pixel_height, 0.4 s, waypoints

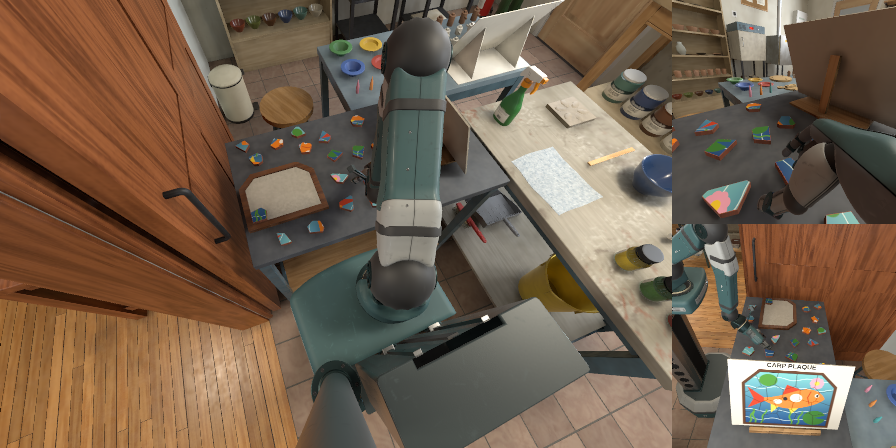R 87 761 564, -46 80 38, 65 1 76, 40, tips 15 9 125, 15 85 126, 6 43 74. Base. Camera 817, 0 90 43, 100 0 0

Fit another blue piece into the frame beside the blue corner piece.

R368173033504512503499t500500500i500500500m500500500 B500500500
